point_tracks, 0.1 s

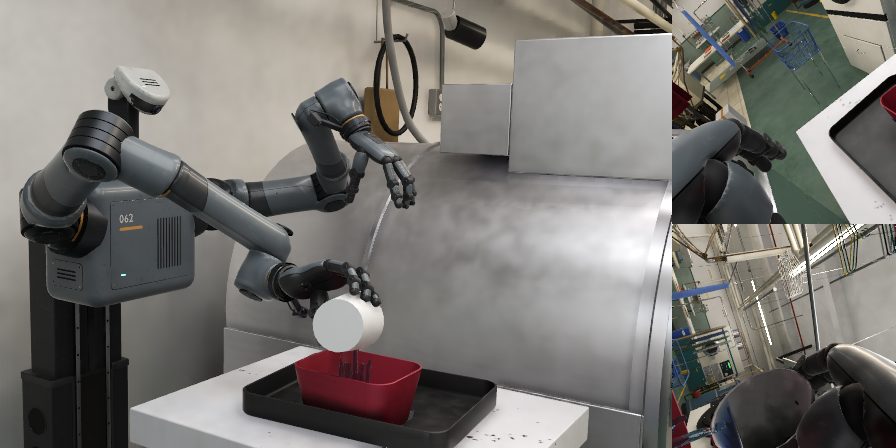R 15 143 1214, 32 58 -75, 72 -66 -20, 76, tips 16 3 124, 28 97 125, 6 94 125, -17 91 121. L 78 -49 1552, -2 99 12, -83 -9 55, 96, tips 17 13 122, 29 -106 123, 6 -107 125, -18 -107 121. Camera 470, 2 -99 -12
0: (320.6, 267.6, 1.304)
1: (322.1, 336.0, 1.224)
2: (367.5, 295.8, 1.204)
3: (0.016, 0.003, 0.124)
4: (0.028, 0.097, 0.125)
5: (0.006, 0.094, 0.125)
6: (-0.017, 0.091, 0.121)
10: (376.4, 136.5, 1.538)
11: (349.6, 196.0, 1.584)
12: (400.5, 200.1, 1.520)
13: (0.017, 0.013, 0.122)
14: (0.029, -0.106, 0.123)
15: (0.006, -0.107, 0.125)
16: (-0.018, -0.107, 0.121)

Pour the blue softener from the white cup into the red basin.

0: (324.0, 270.6, 1.319)
1: (326.4, 329.1, 1.225)
2: (366.1, 295.4, 1.216)
3: (0.018, 0.028, 0.124)
4: (0.027, 0.081, 0.127)
5: (0.006, 0.087, 0.125)
6: (-0.017, 0.092, 0.121)
10: (376.5, 136.4, 1.538)
11: (349.8, 196.0, 1.584)
12: (400.7, 200.1, 1.521)
